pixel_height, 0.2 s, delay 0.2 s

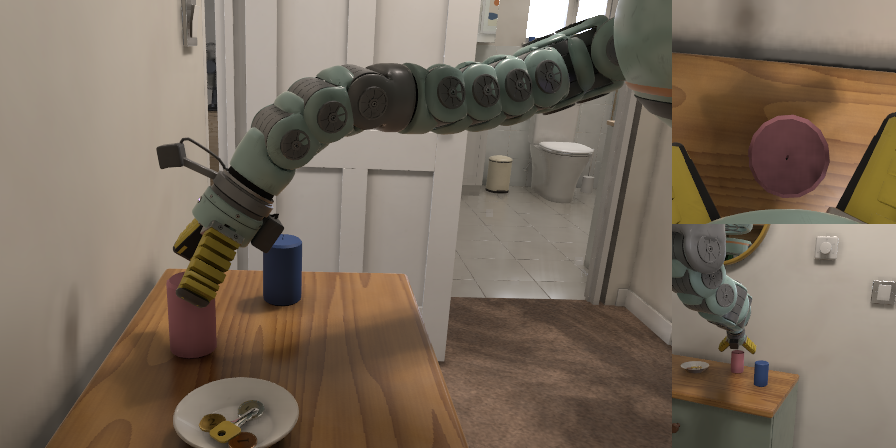R -154 250 585, -55 82 -16, -28 0 96, 87. Camera 340, 1 30 95, 100 -3 0

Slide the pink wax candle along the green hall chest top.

R187299062
